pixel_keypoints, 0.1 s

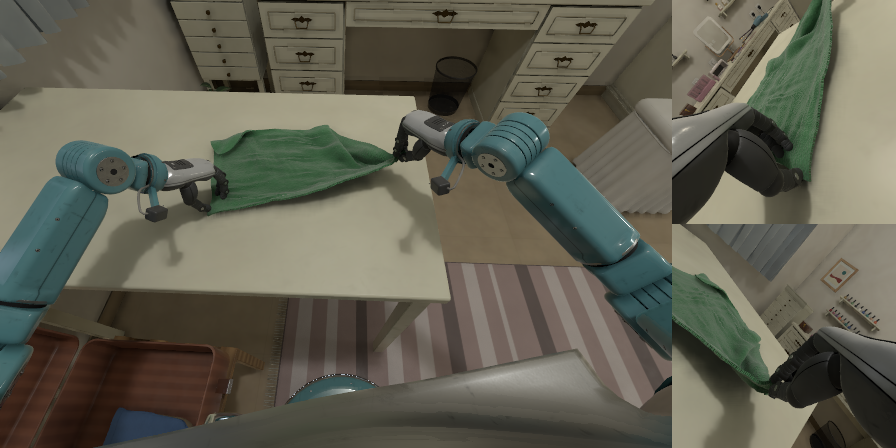R 132 -144 567, -19 22 96, -46 -88 11, 0, tips 15 38 125, 21 50 126, 4 47 124. L -263 -51 602, 2 50 86, -54 73 -41, 26, tips 15 -27 123, 21 -68 125, 4 -68 125. Base. Head -10 58. Camera 1279, 0 -53 -85

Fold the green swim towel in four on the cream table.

R594341501t505540478i496471484m502490494 L352408506375471513382460497t502478494i500514496m500508498 B500500500 E500500
